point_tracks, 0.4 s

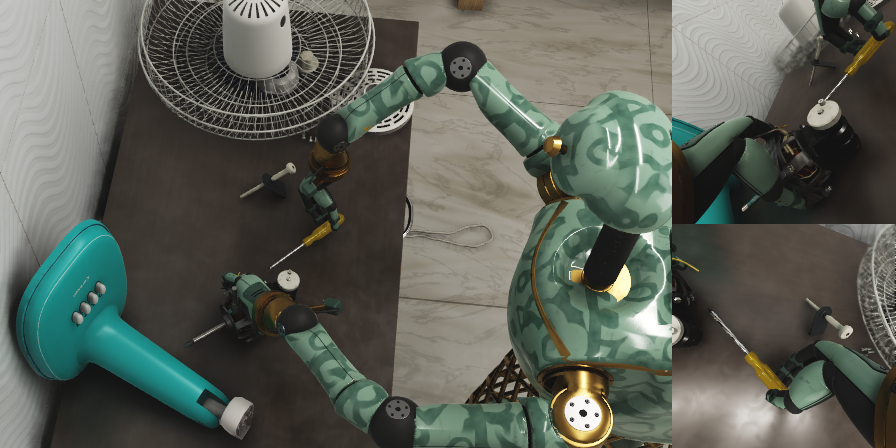R -12 -2 1820, 33 82 46, -61 -19 77, 12, tips 13 25 104, 17 51 105, 3 49 105. L -133 128 1735, -17 40 90, 61 76 -22, 71, tips 3 1 103, 19 -84 106, 4 -81 105. Camera 1615, 3 -50 -86
0: (302.1, 159.2, 1.764)
1: (333.7, 223.6, 1.807)
2: (321.7, 219.9, 1.832)
3: (0.013, 0.025, 0.104)
4: (0.017, 0.051, 0.105)
5: (0.003, 0.049, 0.105)
10: (257.7, 278.2, 1.627)
11: (266.5, 328.5, 1.725)
12: (232.0, 282.9, 1.745)
13: (0.003, 0.001, 0.103)
14: (0.019, -0.084, 0.106)
15: (0.004, -0.081, 0.105)

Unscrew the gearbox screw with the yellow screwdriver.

0: (296.0, 158.6, 1.788)
1: (333.2, 223.5, 1.804)
2: (327.5, 223.9, 1.821)
3: (0.014, 0.037, 0.101)
4: (0.018, 0.043, 0.102)
5: (0.004, 0.045, 0.103)
10: (258.4, 280.4, 1.632)
11: (264.1, 326.4, 1.732)
12: (235.4, 288.2, 1.748)
13: (0.015, -0.047, 0.094)
14: (0.017, -0.054, 0.107)
15: (0.003, -0.064, 0.104)
